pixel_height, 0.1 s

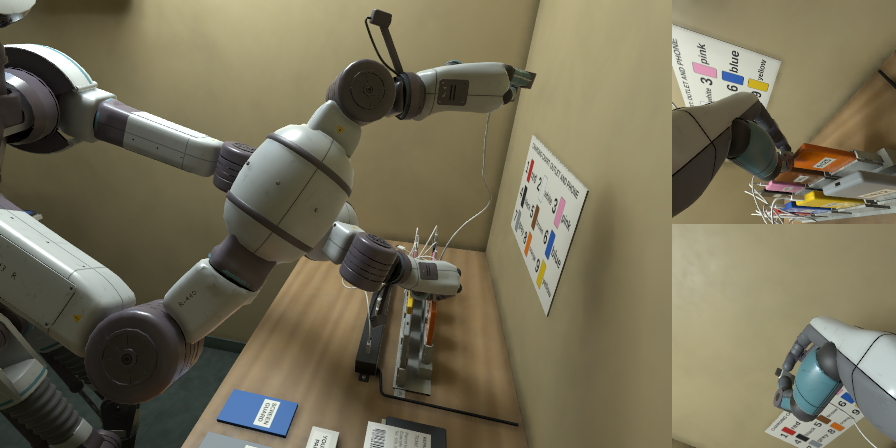R 262 56 661, 62 2 78, 78 1 -62, 2, tips 25 42 134, 27 73 135, 9 56 79. L 229 505 698, 23 74 63, -97 24 8, 0, tips 22 -45 153, 26 -66 155, 9 -56 79. Base. Camera 718, 1 44 90, 100 -2 0

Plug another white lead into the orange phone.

R497079661500500500498t501509496i501492495m500500500 L434294211500500500500t506487496i502515494m500500500 B500500500
